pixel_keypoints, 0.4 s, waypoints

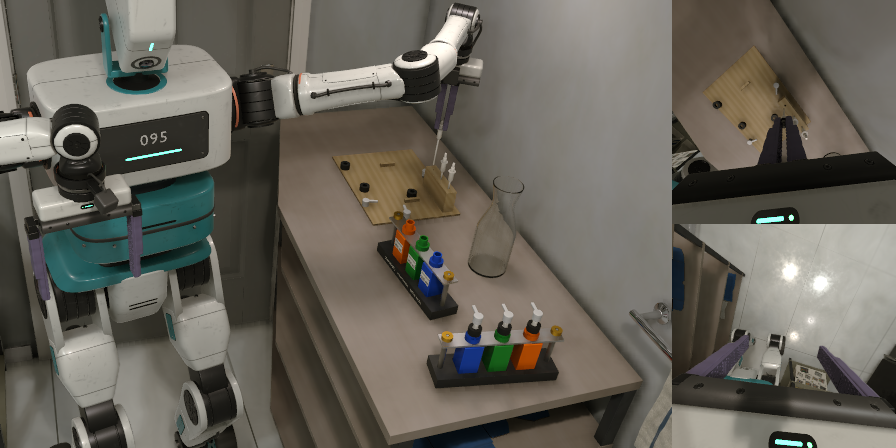R -378 84 1242, -10 81 58, -87 22 -45, 128. L 249 -237 1899, -10 80 59, 98 18 -9, 8. Base. Camera 1088, 10 -81 -58

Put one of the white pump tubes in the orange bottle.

R249485500 L589270466585342468576340468 B500500500
